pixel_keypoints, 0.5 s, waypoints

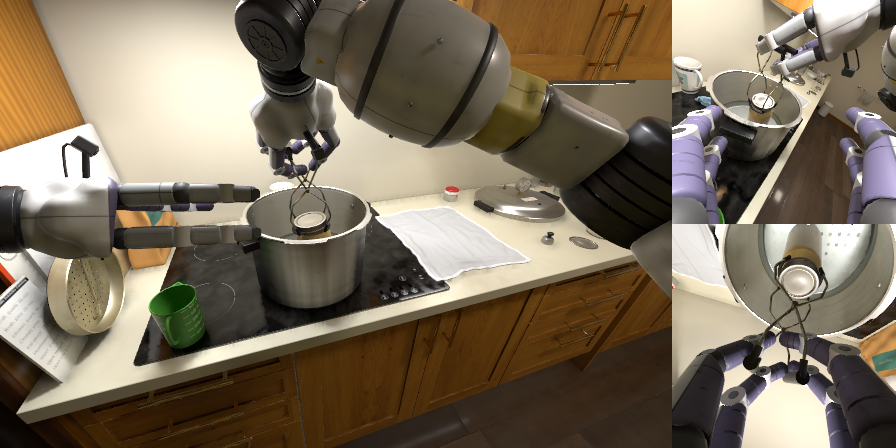R -90 -157 646, -7 27 96, -88 44 -19, 4, tips 29 -25 234, 29 5 228, -29 17 235, -29 -5 230. L -212 -13 493, 76 -3 64, 64 -2 -76, 202, tips 29 117 235, 29 -117 234, -29 -117 234, -29 117 234. Camera 1444, 0 -87 -49

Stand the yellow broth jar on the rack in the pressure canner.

R458359504466402502459407504t502497502i500491497m500490496r501502499 L305489500
